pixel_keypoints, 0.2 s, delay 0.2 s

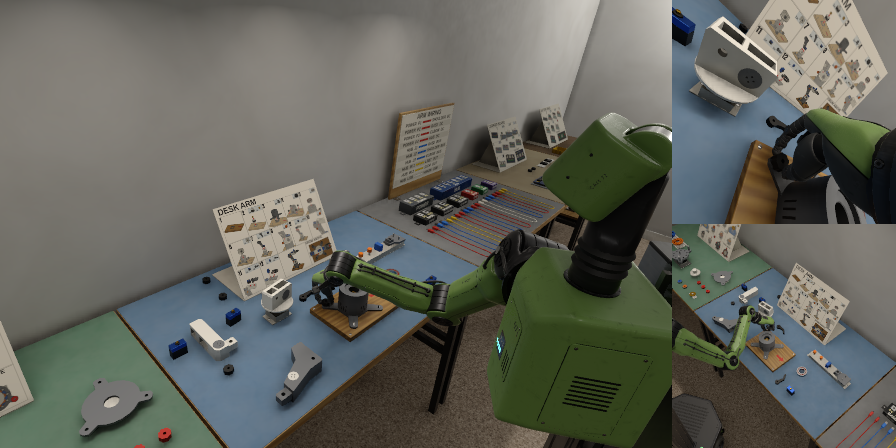R -31 233 1243, 12 82 55, -52 -43 74, 0, tips 2 38 124, 29 59 125, 6 45 70, -10 42 62. Base. Camera 826, 6 -88 -46

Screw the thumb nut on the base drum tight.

R484568500492616497486609503t512506498i493491497m500500500r500500500 B500500500
